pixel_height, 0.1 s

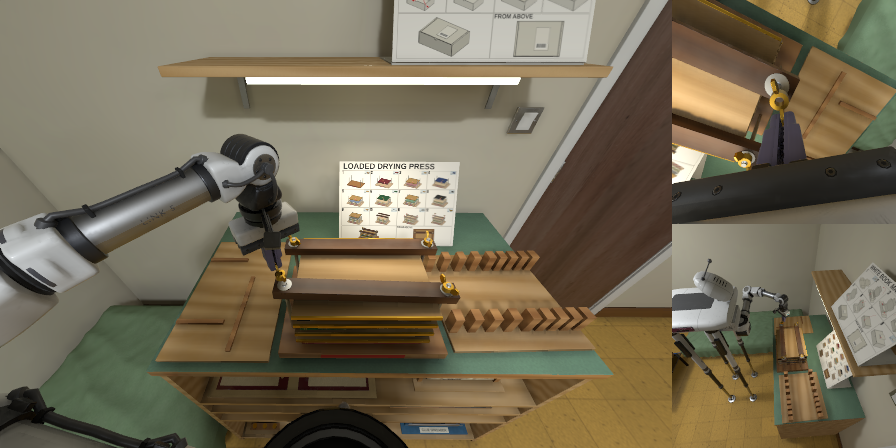R -128 369 329, -1 100 0, -80 -1 -60, 3. Base. Head 0 39. Camera 612, 0 63 78, 100 0 0

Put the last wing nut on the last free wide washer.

R274263243500500500497
